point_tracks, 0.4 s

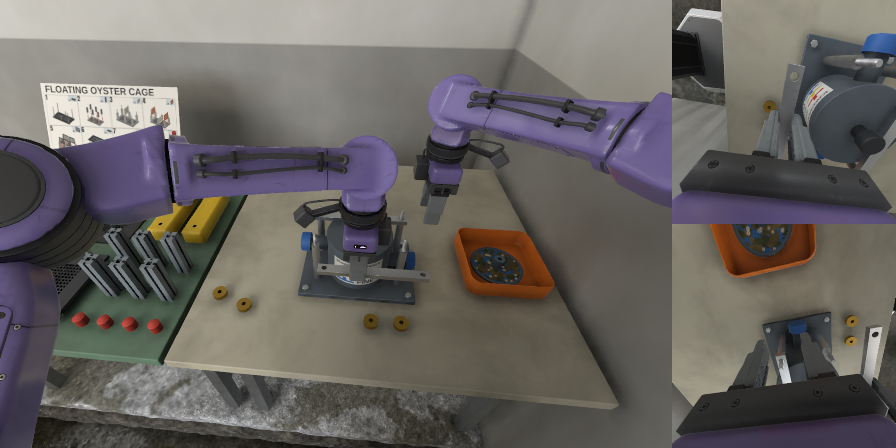R 190 -29 607, 0 74 68, -10 67 -73, 46. L 39 80 536, 0 74 67, 9 -67 74, 18. Base. Camera 556, 0 -74 -68
0: (443.2, 155.7, 0.525)
1: (426.9, 198.5, 0.631)
2: (431.0, 219.2, 0.583)
10: (360.7, 217.1, 0.456)
11: (357.4, 259.8, 0.550)
12: (356.5, 276.2, 0.522)
base: (0.000, 0.000, 0.000)

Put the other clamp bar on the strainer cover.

0: (481.9, 178.0, 0.536)
1: (459.6, 216.4, 0.641)
2: (466.1, 238.2, 0.593)
10: (347.8, 171.6, 0.483)
11: (346.5, 222.5, 0.571)
12: (345.8, 229.8, 0.556)
